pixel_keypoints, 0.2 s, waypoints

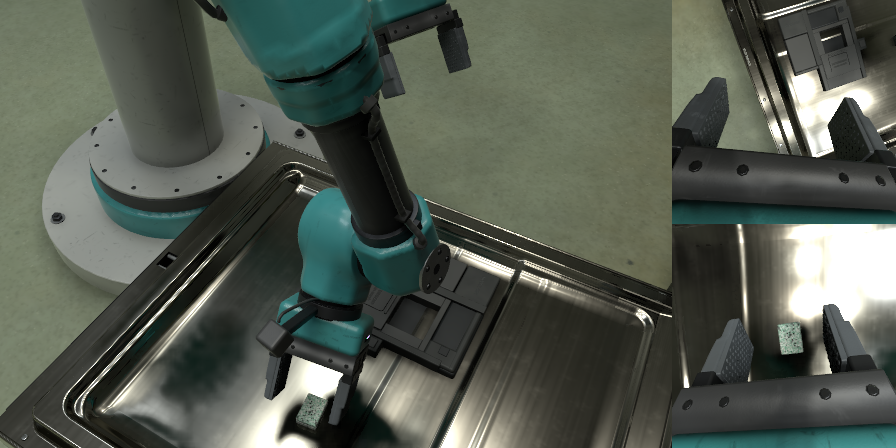R -31 189 669, -23 95 19, -92 -27 27, 66. L 113 -189 763, 35 91 21, -84 40 -36, 94. Camera 681, -1 -67 -74

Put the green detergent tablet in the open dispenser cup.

R497623537497784537448755527
